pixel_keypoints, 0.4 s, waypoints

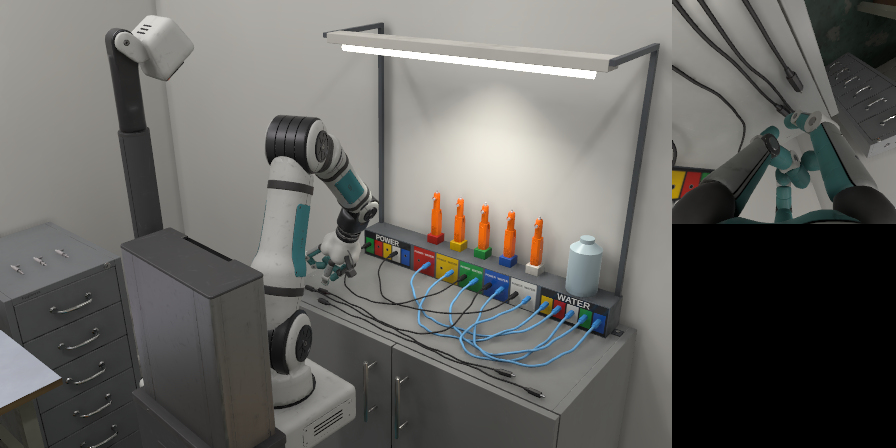R -18 137 1765, -30 73 61, -71 -60 37, 39, tips 0 28 100, 14 -5 147, 16 22 108, -16 22 108, -13 -5 147. Base. Camera 875, -3 -92 -39

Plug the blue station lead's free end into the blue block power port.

R505543510499602509483581509t500500499i500500500m500500501r500500500l500500500 B500500500
